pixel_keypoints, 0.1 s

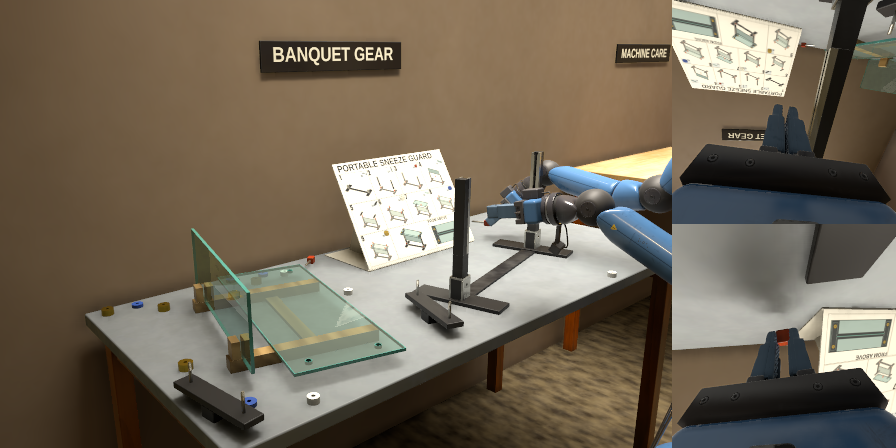R 488 -13 1888, -59 61 52, -50 23 -83, 16. L 359 -28 1367, -72 2 69, -68 15 -71, 7. Base. Camera 532, -2 -97 -25

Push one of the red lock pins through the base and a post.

R694452497665487494663490501 L706477526655489529664488531 B500500500
